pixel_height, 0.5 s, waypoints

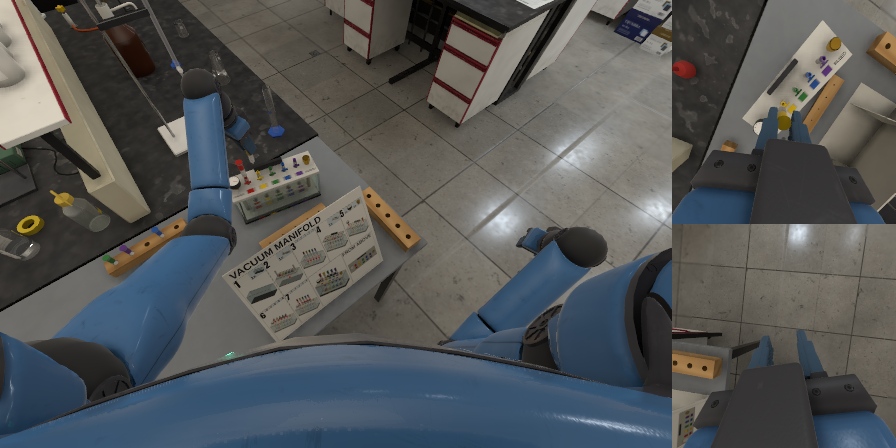R 506 661 295, 28 88 39, 81 0 -58, 36. L -254 589 578, 13 97 21, 83 1 -56, 20. Base. Camera 885, 0 88 48, 100 0 0

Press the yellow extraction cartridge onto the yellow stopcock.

R530246225 L250154263500501500481 B500500500
